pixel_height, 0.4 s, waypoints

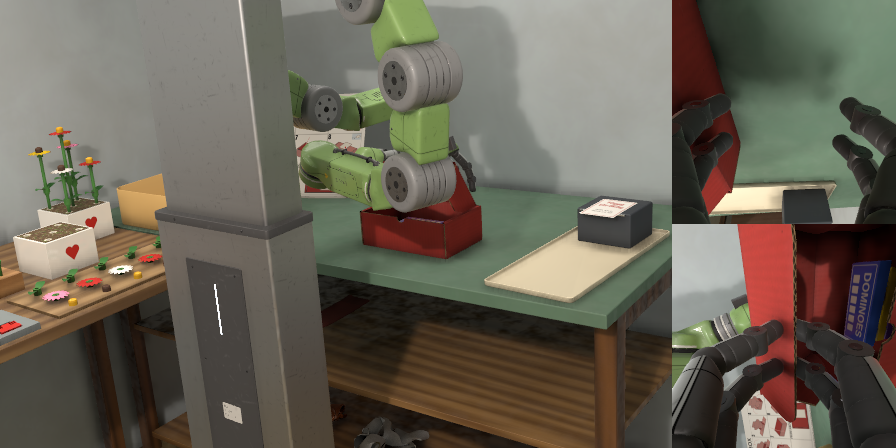R 95 452 1831, 63 30 71, -20 95 -22, 1, tips 19 -8 146, 18 9 148, -18 9 148, -18 -9 145. L 229 553 1989, 24 96 -15, 67 -5 74, 88, tips 18 53 147, 18 -51 147, -18 -54 147, -18 53 147. Base. Camera 629, -3 29 96, 100 9 0

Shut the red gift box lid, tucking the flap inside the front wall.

R398185150494500504509t500492500i500505497m500504497r500493500 L451188090504499505511t500500500i500489497m500501500r500500500 B500500500
